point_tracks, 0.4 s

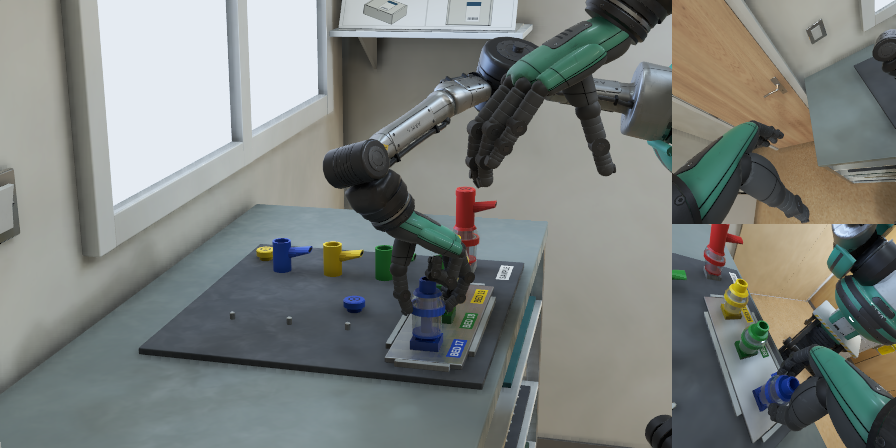R 119 100 1348, 1 96 28, 94 -11 33, 39, tips 16 19 124, 24 73 126, 6 73 125, -10 43 56, -22 42 51. L 187 -52 948, 2 96 28, 99 -5 10, 96, tips 15 12 123, 21 -106 124, 4 -106 125, -13 -107 122, -28 -104 102. Base. Camera 553, -2 -96 -28
0: (428.3, 211.1, 1.314)
1: (406.1, 303.7, 1.339)
2: (447.6, 297.6, 1.358)
3: (0.016, 0.019, 0.124)
4: (0.024, 0.073, 0.126)
5: (0.006, 0.073, 0.125)
6: (-0.010, 0.043, 0.056)
7: (-0.022, 0.042, 0.051)
10: (545.9, 31.5, 0.915)
11: (603.6, 162.2, 0.954)
12: (479.0, 168.4, 0.943)
13: (0.015, 0.012, 0.123)
14: (0.021, -0.106, 0.124)
15: (0.004, -0.106, 0.125)
16: (-0.013, -0.107, 0.122)
17: (-0.028, -0.104, 0.102)
base: (0.000, 0.000, 0.000)

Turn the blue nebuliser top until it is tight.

0: (427.4, 211.7, 1.318)
1: (409.6, 298.8, 1.360)
2: (442.1, 303.9, 1.341)
3: (0.016, 0.021, 0.124)
4: (0.023, 0.072, 0.125)
5: (0.006, 0.072, 0.124)
6: (-0.011, 0.043, 0.055)
7: (-0.022, 0.042, 0.050)
10: (545.7, 31.4, 0.915)
11: (603.5, 162.0, 0.954)
12: (478.8, 168.2, 0.943)
